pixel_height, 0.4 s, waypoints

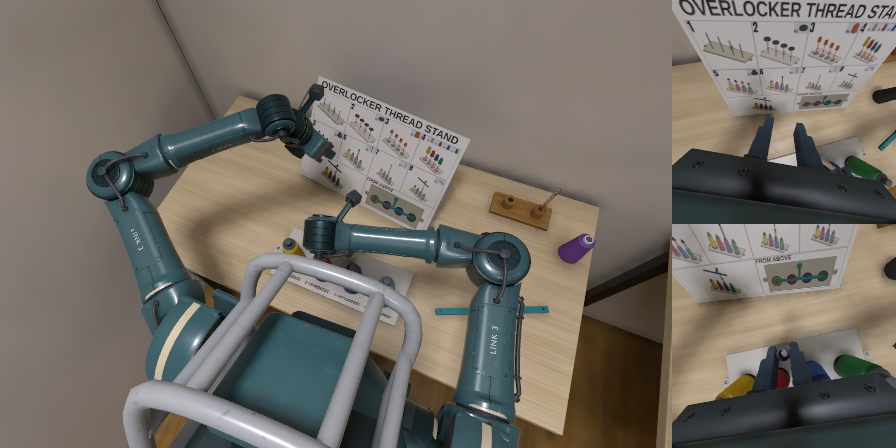R -16 792 364, 20 88 42, 91 -2 -41, 17. L -61 692 530, 35 88 31, 66 0 -75, 29. Base. Camera 963, -5 90 44, 100 5 0

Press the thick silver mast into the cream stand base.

R345233161500500500484 L324148271 B500500500
